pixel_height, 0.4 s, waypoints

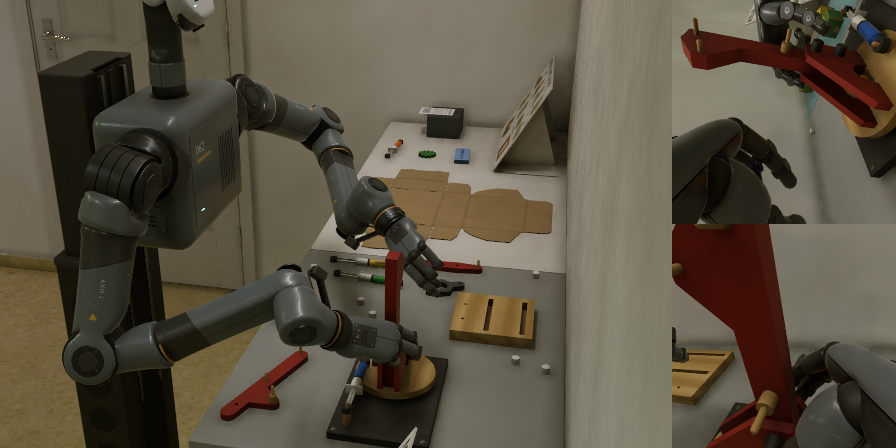R 78 794 1266, 21 71 68, 96 -2 -28, 68, tips 16 4 124, 27 89 125, 6 89 125, -13 40 66. L 178 765 1433, 68 71 -18, 0 24 97, 13, tips 17 -26 123, 25 -67 125, 6 -44 75, -13 -40 67. Base. Camera 907, -1 41 91, 100 1 0

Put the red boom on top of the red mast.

R384342127500500500501t500499500i500501500m500500500r500500500 Lt500500500i500500500m500500500r500500500 B500500500
